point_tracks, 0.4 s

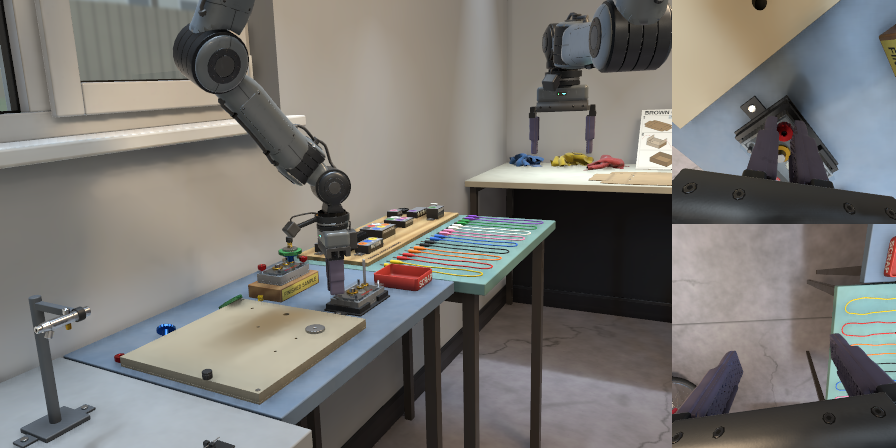R 460 -156 1255, 6 98 21, -91 -4 40, 94. L 0 127 1253, 5 97 22, -20 -20 96, 17. Base. Camera 1239, -6 -98 -21
0: (561.9, 86.2, 1.230)
1: (590.7, 145.9, 1.232)
2: (531.4, 146.7, 1.278)
10: (331.7, 227.9, 1.226)
11: (333.0, 282.6, 1.270)
12: (336.7, 288.0, 1.235)
base: (0.000, 0.000, 0.000)

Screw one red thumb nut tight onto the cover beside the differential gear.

0: (562.0, 86.1, 1.230)
1: (590.9, 145.9, 1.232)
2: (531.5, 146.7, 1.278)
10: (331.6, 227.7, 1.226)
11: (335.7, 281.1, 1.278)
12: (334.0, 289.2, 1.227)
